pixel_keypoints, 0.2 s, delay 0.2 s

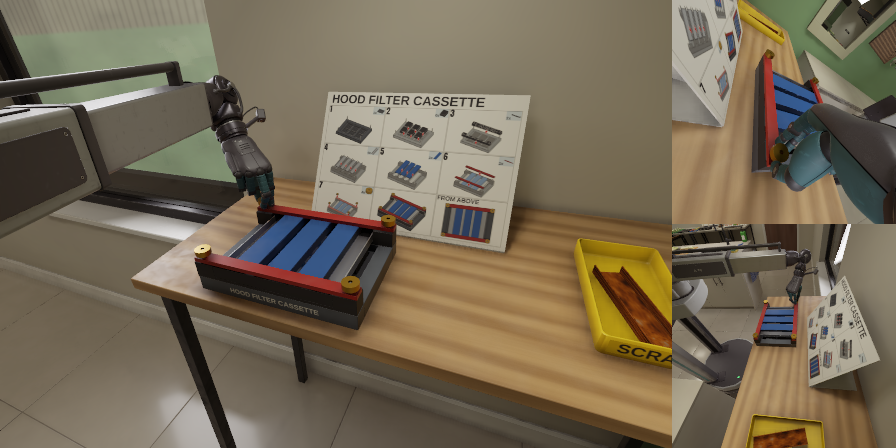R -156 -54 787, 7 86 51, 59 38 -71, 21, tips 14 29 122, 24 65 123, 6 64 123, -8 29 65, -17 31 56. Base. Camera 425, -6 -86 -50

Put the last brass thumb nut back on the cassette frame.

R418381500417461487437461514t500497500i500501500m500502500r500500499l500500501 B500500500
